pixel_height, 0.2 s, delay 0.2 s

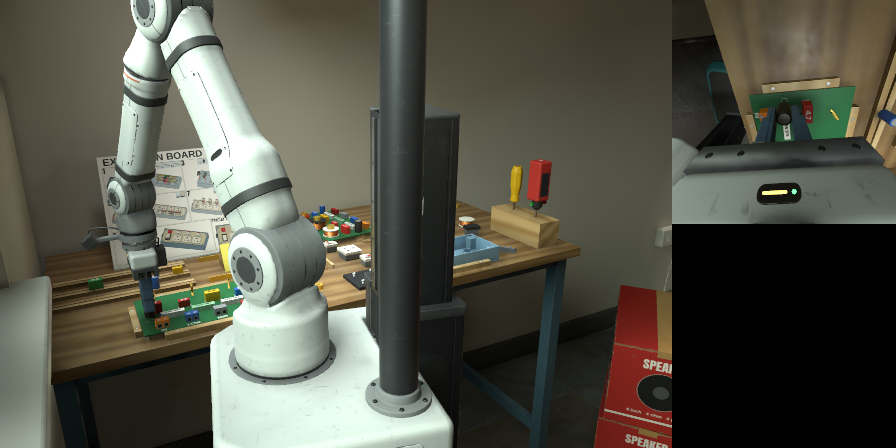R -386 489 1014, 1 100 -1, -43 1 90, 21. Base. Camera 544, -1 31 95, 100 2 0

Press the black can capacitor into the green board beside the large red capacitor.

R147306044500500500479
